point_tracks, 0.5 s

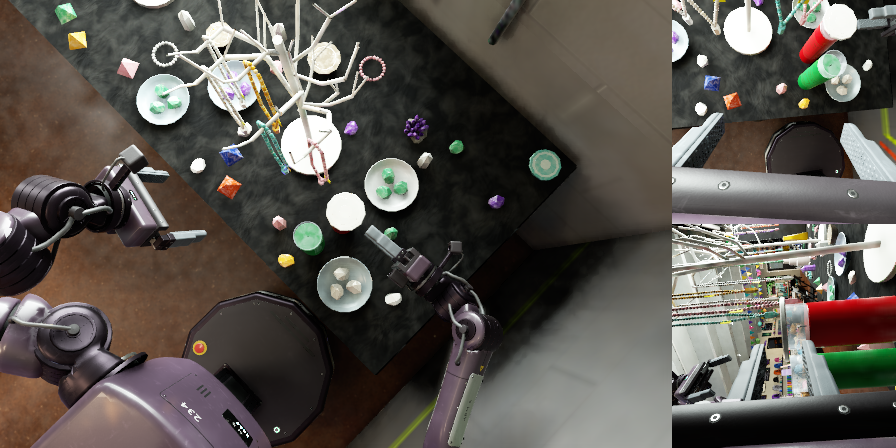R 73 20 950, -76 -64 8, 1 11 99, 33. L -251 -28 761, 41 -4 91, 57 79 -23, 110. Camera 1161, 0 -12 -99
0: (418.5, 272.2, 0.941)
1: (372.5, 231.7, 0.924)
2: (370.7, 234.2, 0.977)
10: (114.0, 205.2, 0.652)
11: (197.7, 237.6, 0.746)
12: (157.2, 173.8, 0.776)

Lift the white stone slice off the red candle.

0: (410.7, 265.9, 0.942)
1: (364.6, 225.4, 0.925)
2: (363.2, 228.2, 0.978)
10: (114.0, 205.3, 0.652)
11: (197.7, 237.6, 0.746)
12: (157.2, 173.8, 0.775)
